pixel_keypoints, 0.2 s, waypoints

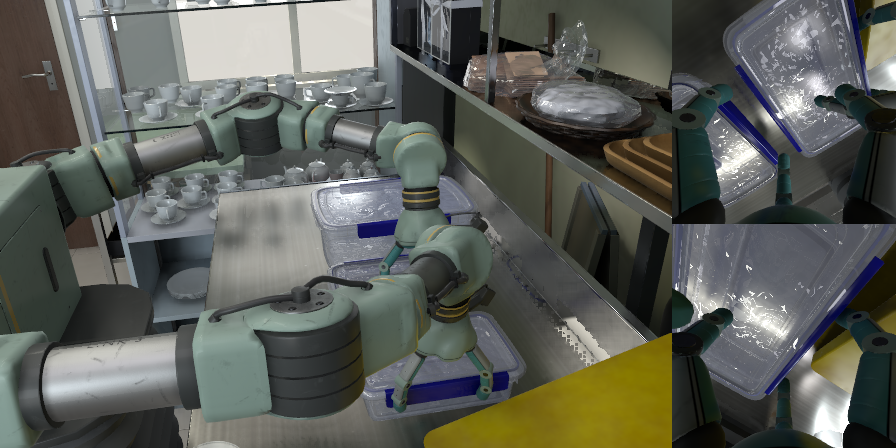R 146 228 843, 1 79 62, 16 61 -78, 123, tips 0 -70 147, 60 35 147, -60 35 146. L 151 118 941, 9 98 20, 14 19 -97, 124, tips 0 70 147, 61 -35 147, -60 -35 146. Base. Camera 645, -5 -90 -43

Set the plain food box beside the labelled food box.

R602638511582665511610784507t500500500i500500500m500500500 L585500500603625503578587498t500500500i500500500m500500500 B500500500
